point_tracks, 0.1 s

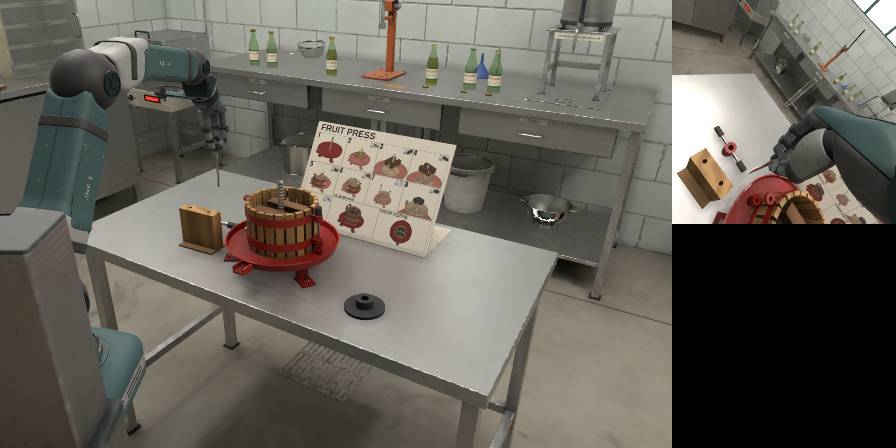R -301 -199 1384, -1 90 44, 22 -42 88, 9, tips 15 33 124, 21 57 125, 4 57 125. Base. Camera 716, 1 -90 -44
0: (209.3, 94.1, 1.332)
1: (211.2, 144.3, 1.372)
2: (216.0, 140.8, 1.397)
3: (0.015, 0.033, 0.124)
4: (0.021, 0.057, 0.125)
5: (0.004, 0.057, 0.125)
base: (0.000, 0.000, 0.000)

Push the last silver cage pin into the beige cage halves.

0: (212.2, 93.9, 1.330)
1: (214.6, 143.6, 1.374)
2: (218.0, 141.2, 1.391)
3: (0.015, 0.041, 0.122)
4: (0.020, 0.052, 0.123)
5: (0.004, 0.053, 0.124)
